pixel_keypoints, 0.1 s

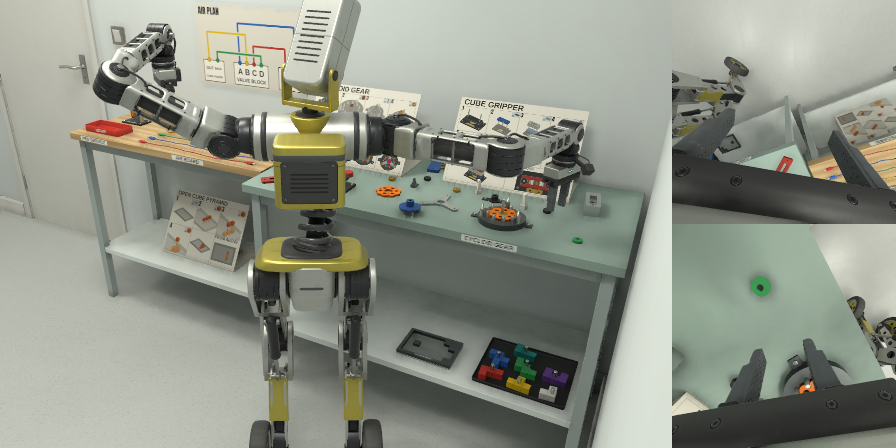R 617 -55 1696, 0 90 44, -78 27 -56, 45. L -494 -342 1787, 0 90 43, -43 -39 82, 110. Base. Camera 778, 0 -90 -43

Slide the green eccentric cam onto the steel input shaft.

R743420486742476487730486486 L328265500329318500337334500
